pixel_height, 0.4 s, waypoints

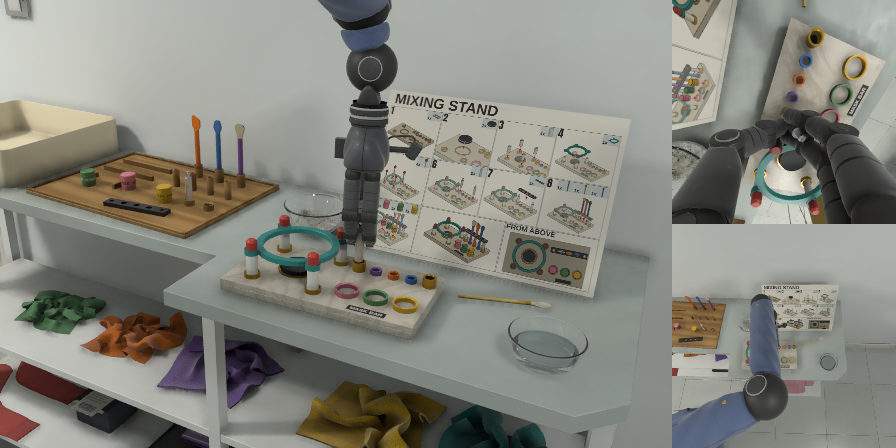R 55 433 971, -1 100 -8, -16 -9 -98, 0, tips 0 -7 175, 15 8 177, -15 6 177. Base. Camera 518, 1 40 92, 100 -3 0

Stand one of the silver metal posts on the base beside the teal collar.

R361235080500500500500t500503499i500498499m500498499 B500500500
